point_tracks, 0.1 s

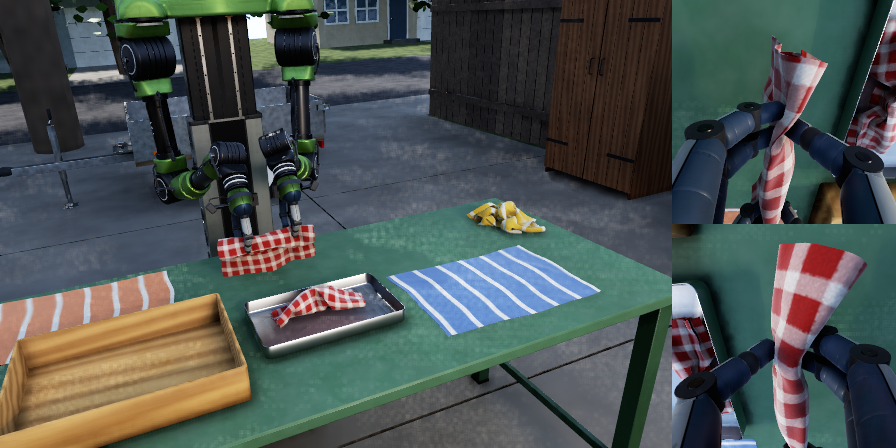R -232 56 1307, 8 95 31, -40 -25 88, 10, tips 0 -14 145, 12 13 146, -12 14 146. L -113 20 1349, 8 95 31, 39 25 -88, 0, tips 0 6 143, 12 -8 145, -12 -9 145. Base. Camera 673, -5 -92 -39
0: (238.7, 199.9, 1.270)
1: (246.7, 246.2, 1.293)
2: (243.9, 242.8, 1.320)
3: (0.000, -0.014, 0.145)
4: (0.012, 0.013, 0.146)
5: (-0.012, 0.014, 0.146)
10: (287.5, 187.1, 1.312)
11: (293.7, 231.7, 1.340)
12: (291.3, 229.7, 1.358)
13: (0.000, 0.006, 0.143)
14: (0.012, -0.008, 0.145)
15: (-0.012, -0.009, 0.145)
base: (0.000, 0.000, 0.000)

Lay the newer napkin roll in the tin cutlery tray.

0: (238.5, 199.8, 1.270)
1: (246.0, 245.5, 1.298)
2: (244.2, 243.3, 1.316)
3: (0.000, -0.005, 0.141)
4: (0.012, 0.005, 0.143)
5: (-0.012, 0.006, 0.143)
10: (287.5, 187.0, 1.312)
11: (293.7, 231.6, 1.340)
12: (291.3, 229.6, 1.358)
13: (0.000, 0.001, 0.141)
14: (0.012, -0.003, 0.143)
15: (-0.012, -0.004, 0.143)
base: (0.008, 0.004, 0.000)
